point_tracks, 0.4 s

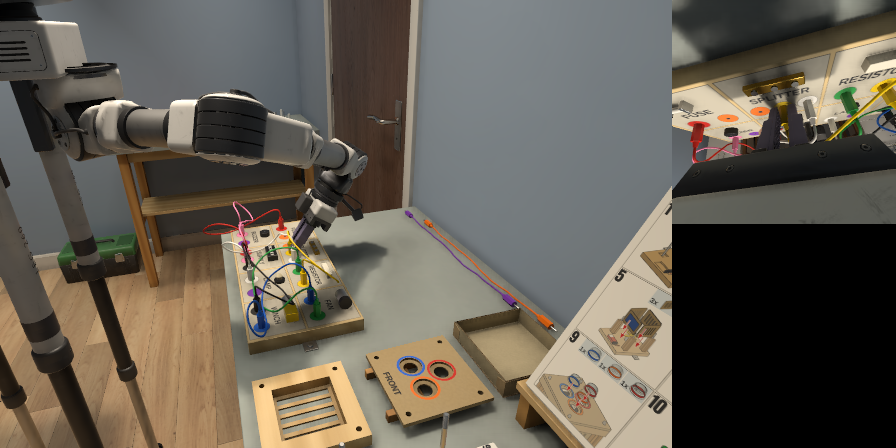R -93 47 942, -54 82 19, 29 39 -87, 12. Base. Camera 1285, -3 -90 -43
0: (322.0, 199.3, 0.919)
1: (292.2, 240.7, 0.956)
2: (295.1, 246.9, 0.928)
base: (0.000, 0.000, 0.000)

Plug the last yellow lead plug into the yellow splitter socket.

0: (321.4, 199.6, 0.920)
1: (291.1, 239.6, 0.964)
2: (295.4, 248.9, 0.922)
